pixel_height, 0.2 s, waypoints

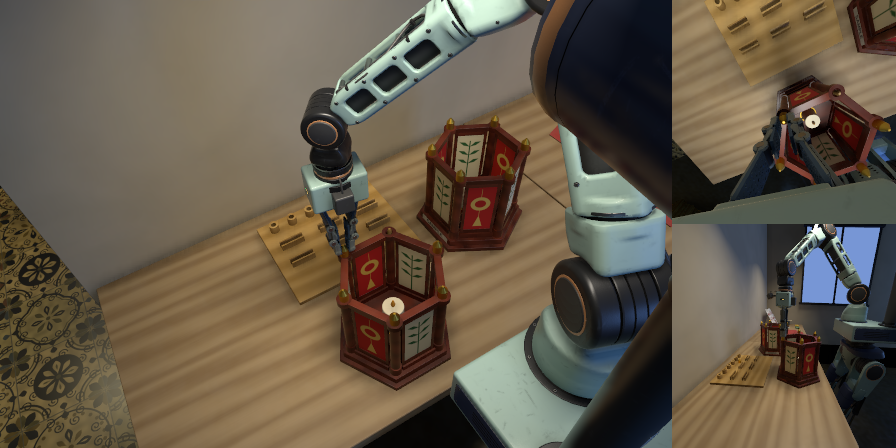R -58 731 601, 0 100 0, 95 0 32, 13. Base. Camera 984, -7 75 66, 100 10 0

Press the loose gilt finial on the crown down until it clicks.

R342241252500500500514 B500501500
